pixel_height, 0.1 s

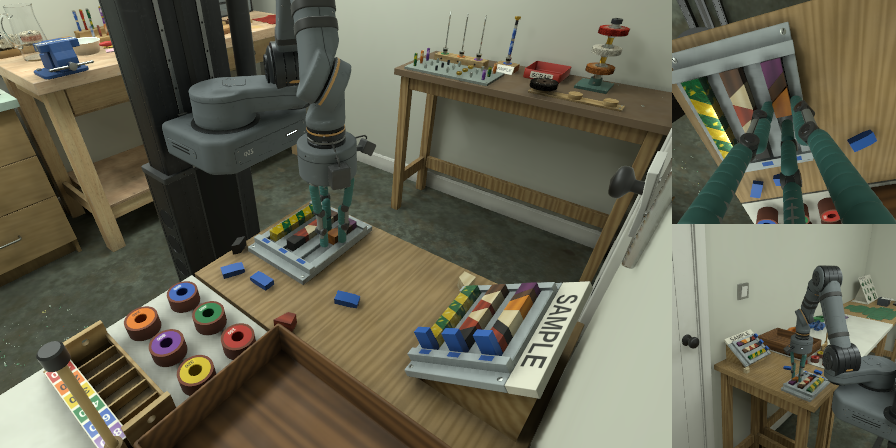R -15 496 638, 2 100 0, 98 -2 -18, 26. Base. Camera 531, -1 59 80, 100 1 0

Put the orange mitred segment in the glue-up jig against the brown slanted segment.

R331233035500500500495 B500500500
